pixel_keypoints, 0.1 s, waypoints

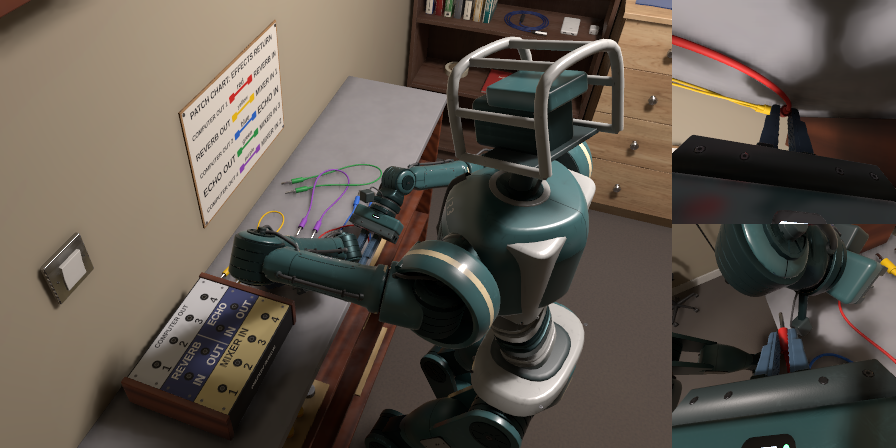R 49 84 1381, -45 88 -11, -83 -38 41, 13. L -149 130 1398, -81 35 47, -9 71 -70, 13. Base. Camera 1078, -1 -72 -69

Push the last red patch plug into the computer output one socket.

R544484500525556502516552498 L471528466432562481432550470 B500500500
